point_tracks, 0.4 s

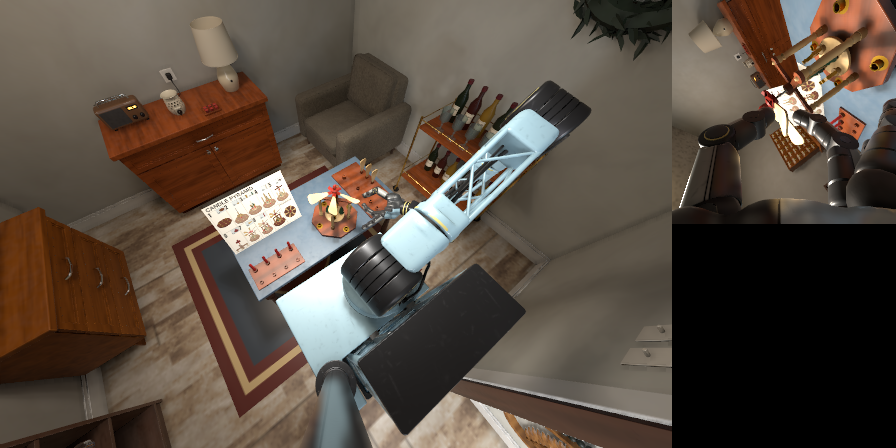R 144 -110 1062, -82 -23 53, -1 92 38, 23, tips 0 -24 175, 30 124 157, 0 22 178, -30 124 157. Camera 1151, 0 -49 -87
0: (389.3, 204.5, 0.998)
1: (365.7, 195.4, 1.054)
2: (365.1, 204.1, 1.070)
3: (0.000, -0.024, 0.175)
4: (0.030, 0.124, 0.157)
5: (0.000, 0.022, 0.178)
6: (-0.030, 0.124, 0.157)

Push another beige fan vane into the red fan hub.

0: (392.0, 183.9, 1.052)
1: (369.7, 184.3, 1.130)
2: (371.7, 192.6, 1.138)
4: (0.030, 0.125, 0.157)
